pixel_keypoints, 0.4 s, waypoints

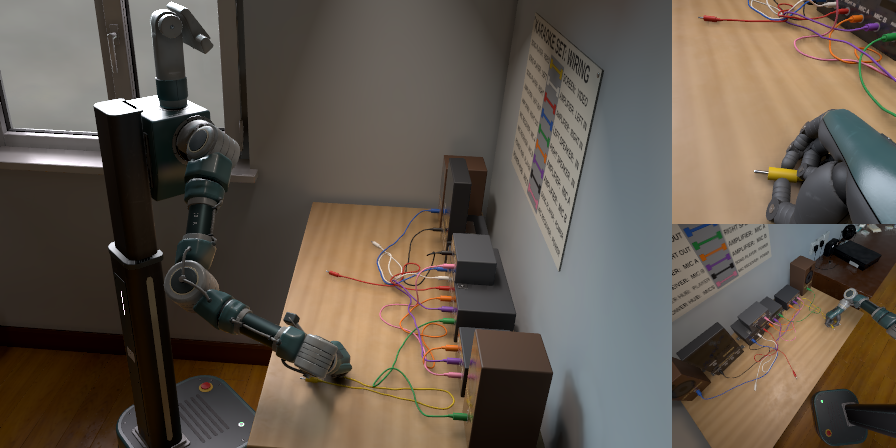R -41 338 1495, -35 59 72, 73 -31 61, 2, tips 18 34 106, 18 58 107, 6 43 74, -10 41 65, -21 39 59. Base. Camera 1767, 2 -89 -46

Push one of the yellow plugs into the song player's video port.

R503655498482693501487689498t501512495i503488494m500500495r500500495l501501495 B500500500
